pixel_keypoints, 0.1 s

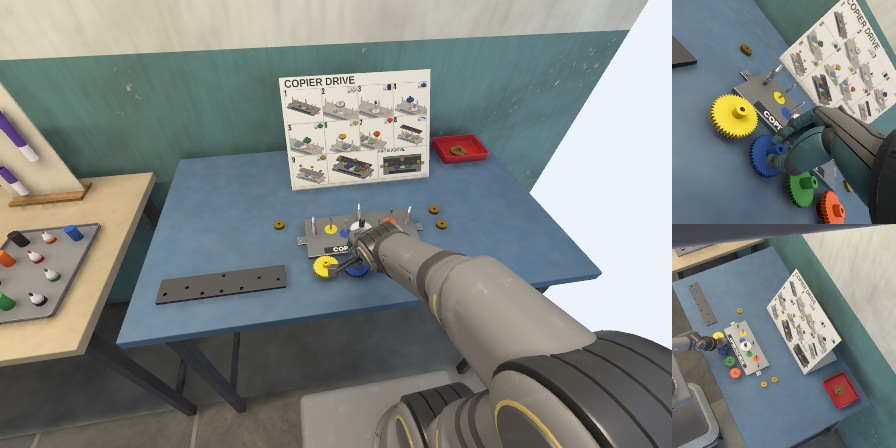R 46 80 663, 1 65 76, -15 -75 65, 12, tips 13 25 104, 20 50 105, 5 50 105. Base. Head -9 47. Camera 574, 0 -69 -73

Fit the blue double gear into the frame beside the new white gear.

R522500500521559503518545497t499503500i500498500m500498500 B500500500
